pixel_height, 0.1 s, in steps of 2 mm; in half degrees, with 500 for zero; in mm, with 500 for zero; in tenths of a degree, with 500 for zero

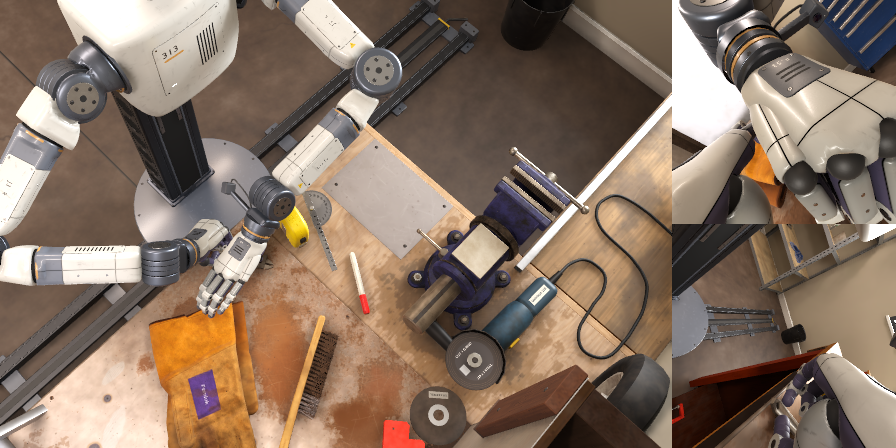R -171 1428 495, 40 91 -8, 24 -3 97, 3, tips 17 33 106, 18 59 108, 7 44 63, -10 43 56, -22 42 51. L -143 1401 408, -4 94 -35, 63 29 72, 96, tips 15 37 105, 21 -129 107, 4 -130 108, -12 -131 104, -30 -124 85. Base. Camera 2329, 5 93 37, 100 -5 0

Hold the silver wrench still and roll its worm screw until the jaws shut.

R221250450500500500497t501506497i501493497m500500500r500500500l500500500 L237288462499500500500t500500501i500500500m500501501r500500500l499499499
